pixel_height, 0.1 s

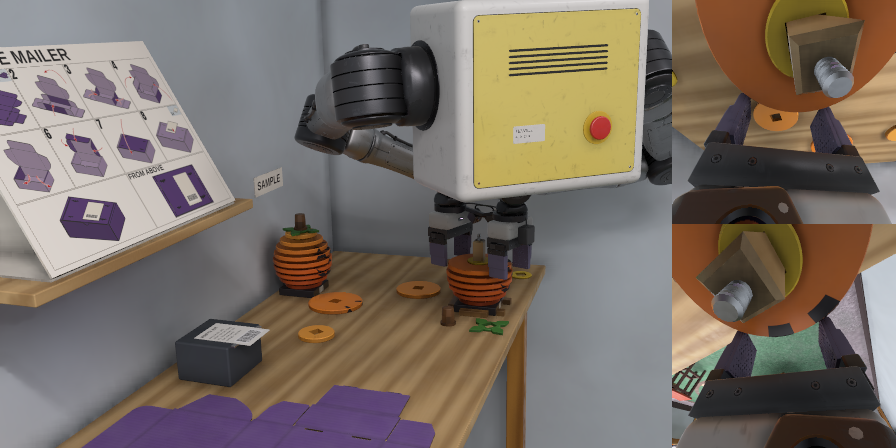R 339 487 1523, 0 100 0, 69 0 72, 78. L 231 487 1627, 0 100 0, -70 0 -72, 75. Base. Camera 592, -1 24 97, 100 5 0

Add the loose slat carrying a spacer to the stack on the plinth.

R509266105500500500501 L450254105500500500503 B500500500
